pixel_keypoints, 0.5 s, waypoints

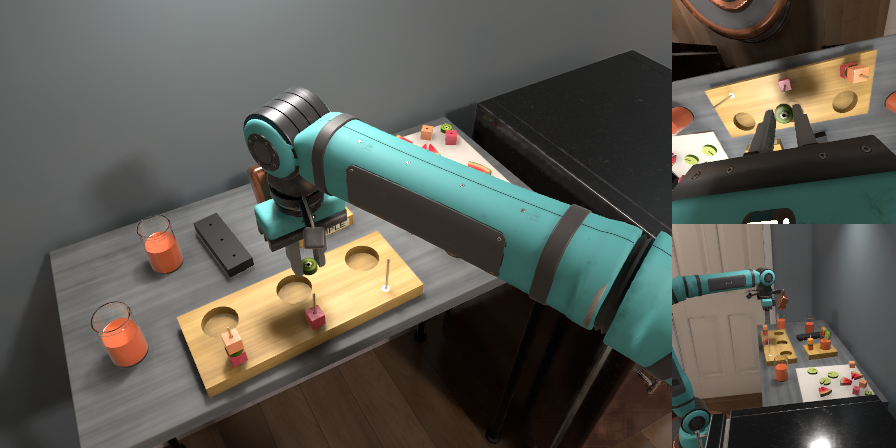R -40 54 781, 6 71 71, -88 37 -31, 25. Base. Camera 1625, -5 -71 -70

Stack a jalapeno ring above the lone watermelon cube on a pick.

R464475498484558496459575498 B500500500
